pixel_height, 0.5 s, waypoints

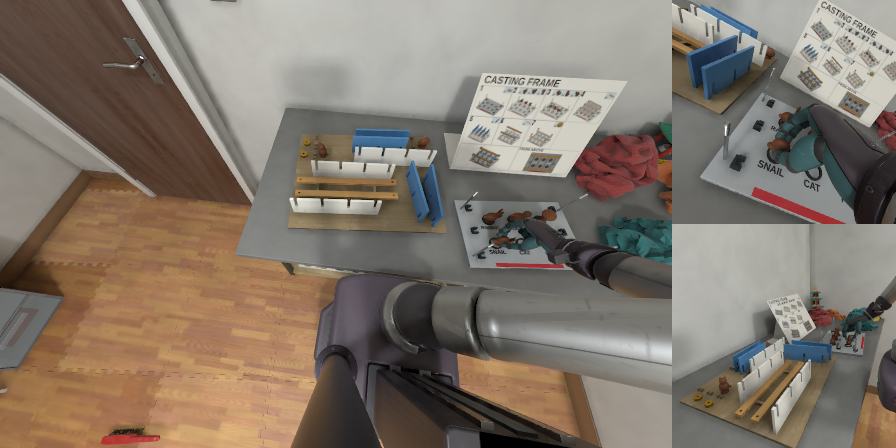R 495 609 252, -25 96 15, 4 -14 99, 13, tips 15 33 124, 24 61 125, 6 61 125, -10 43 56, -22 41 51. Base. Camera 671, 0 90 45, 100 0 0

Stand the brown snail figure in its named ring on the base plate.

R502239055500500500487t501515496i499493497m499493497r500500500l500500500 B500500500
